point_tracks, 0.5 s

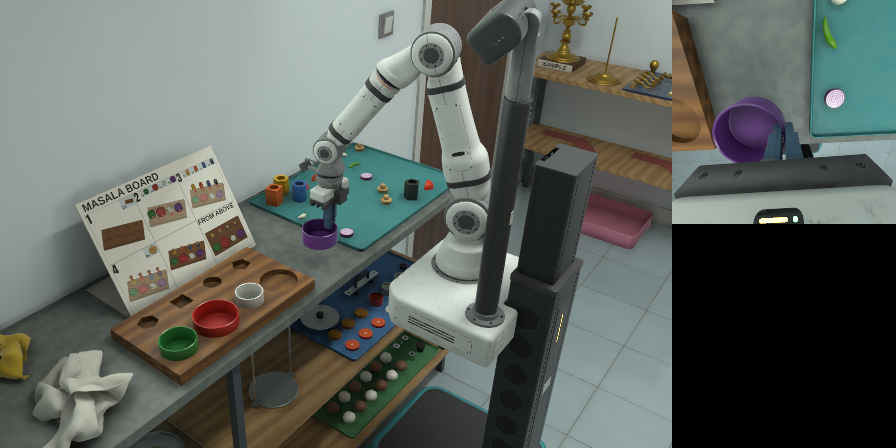R -16 -2 1824, 0 85 52, 59 -42 69, 4. Base. Camera 1043, 1 -86 -52
0: (328.7, 182.8, 1.761)
1: (326.3, 224.2, 1.815)
2: (331.6, 220.4, 1.832)
base: (0.000, 0.000, 0.000)

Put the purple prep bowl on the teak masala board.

0: (293.2, 205.4, 1.667)
1: (292.0, 248.3, 1.722)
2: (297.0, 244.8, 1.735)
